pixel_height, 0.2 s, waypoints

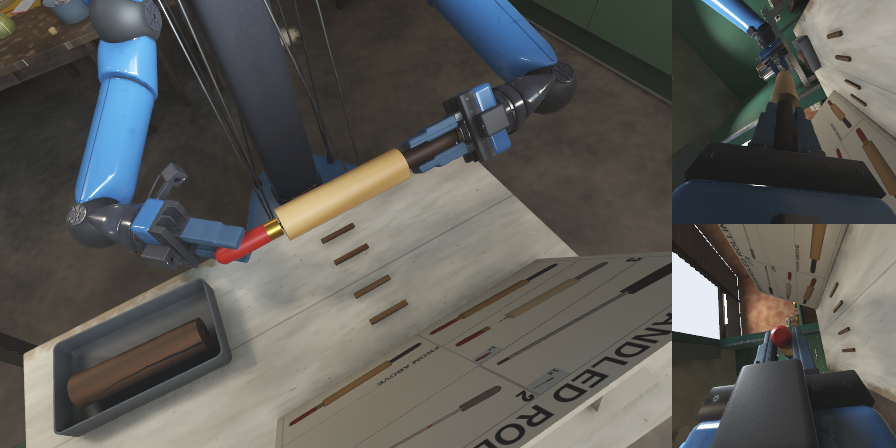R -186 408 251, 97 -2 -25, 2 100 1, 25. L 54 407 372, -88 0 -47, 33 71 -62, 25. Base. Camera 541, -12 83 55, 99 14 0

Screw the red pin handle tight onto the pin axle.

R236243135501500498475 L417153136451500474475 B500500500
